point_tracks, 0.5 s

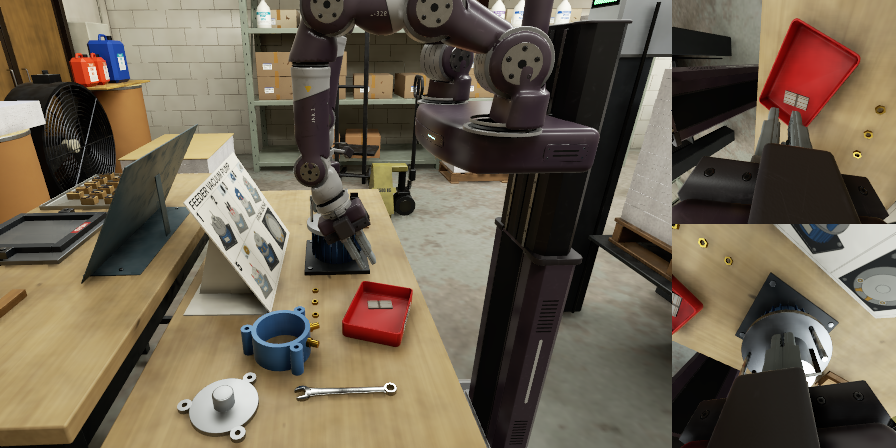R -40 -43 1023, 0 92 39, -73 -27 63, 3. L 63 74 835, 48 82 31, -88 44 20, 14. Base. Camera 534, -1 -92 -40
0: (318.5, 160.3, 0.976)
1: (322.5, 207.4, 1.016)
2: (316.1, 205.2, 1.031)
10: (337.4, 210.7, 0.798)
11: (357.7, 261.7, 0.839)
12: (372.3, 254.8, 0.832)
base: (0.000, 0.000, 0.000)

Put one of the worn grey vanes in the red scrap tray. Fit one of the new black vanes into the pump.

0: (318.4, 160.6, 0.976)
1: (324.0, 208.2, 1.013)
2: (314.5, 204.9, 1.034)
10: (337.6, 210.4, 0.799)
11: (357.9, 261.4, 0.840)
12: (372.4, 254.5, 0.833)
